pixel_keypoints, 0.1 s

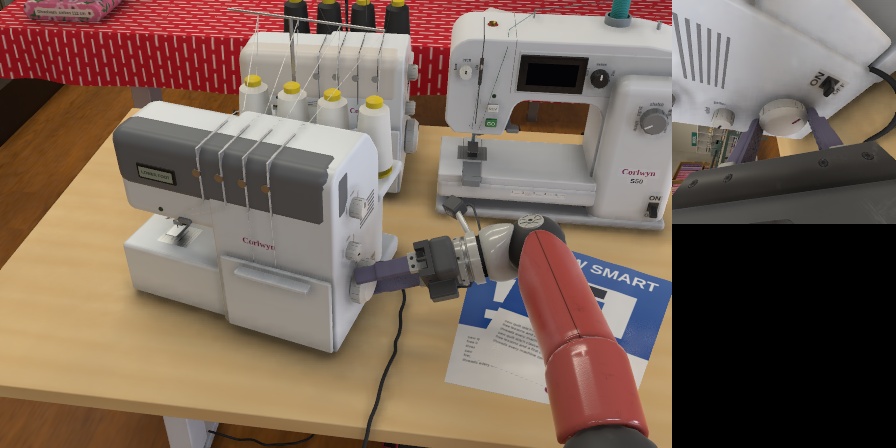R 46 77 999, -95 23 20, 26 28 92, 62. Camera 1480, -2 -81 -59

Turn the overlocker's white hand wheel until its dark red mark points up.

R618554491525582504539584496
